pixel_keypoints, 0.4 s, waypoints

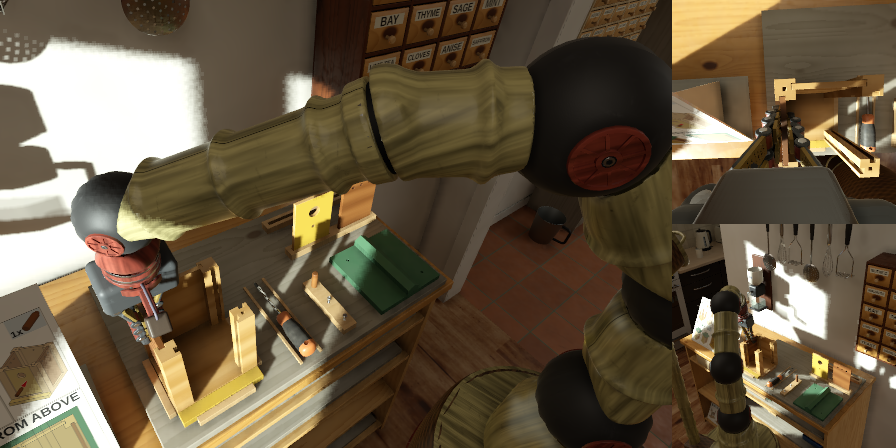R -281 149 647, -24 58 78, 78 -36 50, 7. Base. Camera 739, 10 -73 -67

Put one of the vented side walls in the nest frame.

R303593502297658496326637508 B500500500
